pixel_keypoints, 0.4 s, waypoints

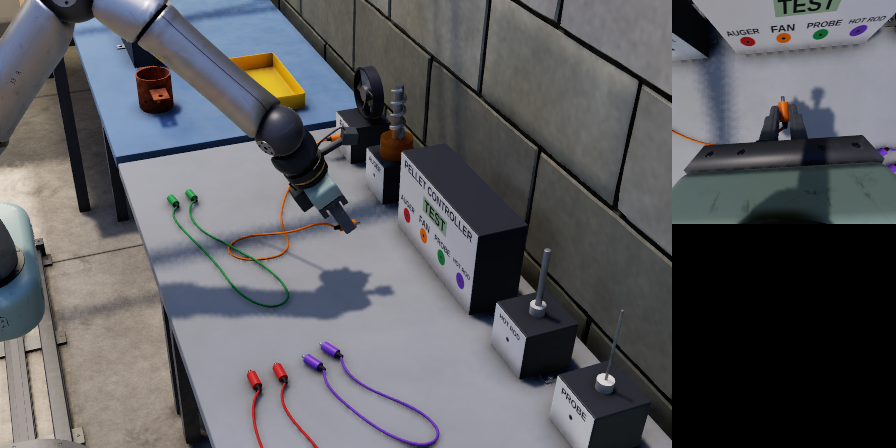R 15 -4 1482, 46 62 63, 36 52 -77, 14. Base. Camera 925, 1 -83 -56

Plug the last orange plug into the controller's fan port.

R519453535547514529552523537 B500499500
